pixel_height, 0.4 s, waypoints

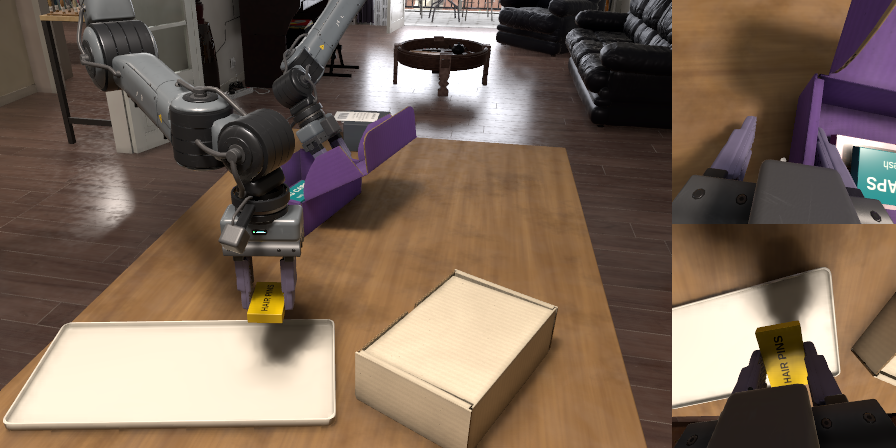R -92 446 654, 1 100 -1, 100 -1 -5, 44. L 8 515 1251, 51 82 -28, -48 0 -88, 62. Base. Camera 552, 0 46 89, 100 1 0

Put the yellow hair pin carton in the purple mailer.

R255237114501512500497 L340169037500500500500
